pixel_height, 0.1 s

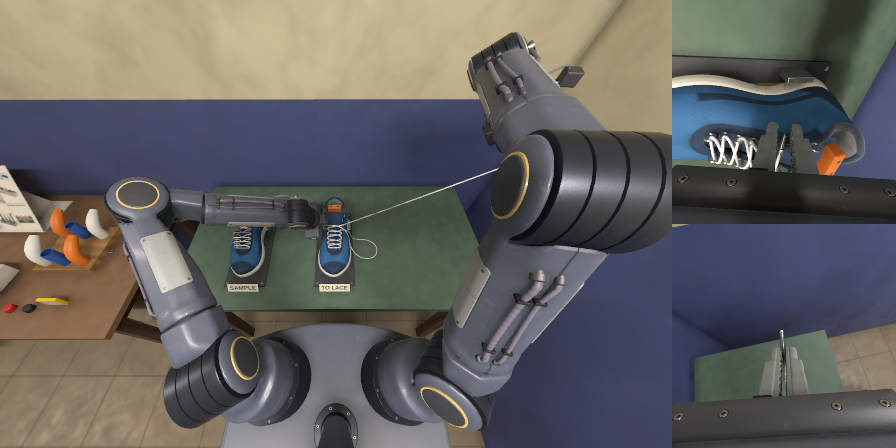R 411 321 415, 63 77 -9, -14 0 -99, 4. L -48 657 469, 25 86 44, -9 -43 90, 13. Base. Head 0 54. Camera 802, 0 81 59, 100 0 0

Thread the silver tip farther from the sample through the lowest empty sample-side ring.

R518157482500500500496 L322224146500500500487
